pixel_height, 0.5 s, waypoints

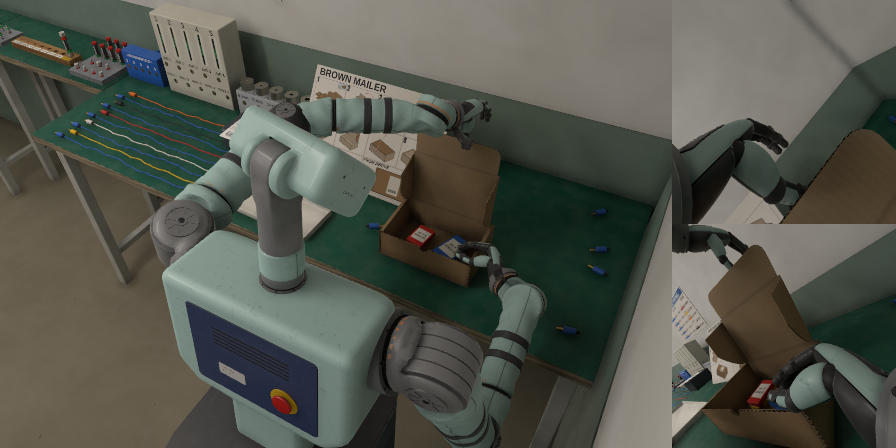R 236 948 872, -82 24 51, 53 0 85, 6, tips 13 30 104, 18 48 105, 4 49 105. L 281 746 1062, 31 89 33, -62 45 -64, 56, tips 13 -5 104, 18 -73 106, 3 -73 105. Base. Camera 1037, -4 70 72, 100 5 0

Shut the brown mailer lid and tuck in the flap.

R460251088500500500501t500500500i500500500m499499501 L475127291500500500501t500500500m500500500 B500500500
